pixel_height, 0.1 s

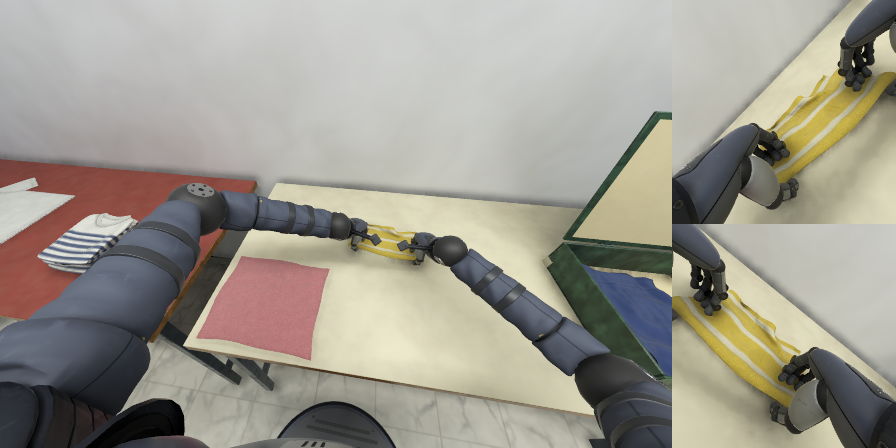R 260 600 450, -3 100 9, 13 -9 99, 33, tips 16 25 123, 21 71 125, 4 75 125, -12 71 122, -27 74 109. L 79 599 505, 7 100 6, -47 9 -88, 34, tips 15 -24 124, 21 -72 125, 4 -75 125, -12 -72 122, -28 -74 109. Base. Head 10 45. Camera 615, 0 71 71, 100 0 0

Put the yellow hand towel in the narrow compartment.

R413255013501500500481t501513497i500493498m500494499r500497500l500496500 L358242013501500500481t501486497i500508498m500505499r500504500l500504500 B500500500
